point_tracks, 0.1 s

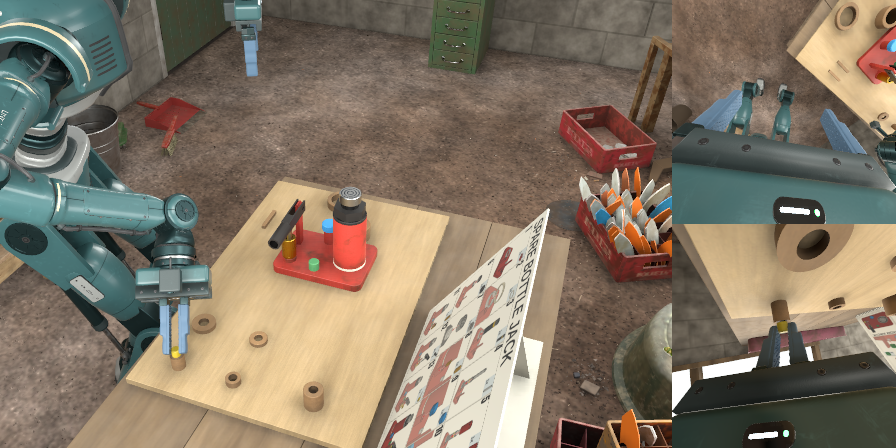R -246 187 1022, 7 97 -25, 100 -5 8, 12. L -164 -329 1312, 0 79 61, 9 61 -79, 110. Base. Camera 828, 0 -79 -61
0: (173.6, 268.3, 1.052)
1: (163.6, 346.0, 1.021)
2: (185.0, 344.6, 1.024)
10: (246.6, -5.4, 1.239)
11: (251.0, 69.8, 1.261)
12: (251.9, 42.6, 1.363)
base: (0.000, 0.000, 0.000)

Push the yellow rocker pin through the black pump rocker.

0: (173.3, 267.0, 1.051)
1: (167.3, 344.6, 1.020)
2: (180.8, 343.7, 1.022)
10: (246.6, -5.5, 1.239)
11: (251.0, 69.8, 1.261)
12: (251.8, 42.5, 1.363)
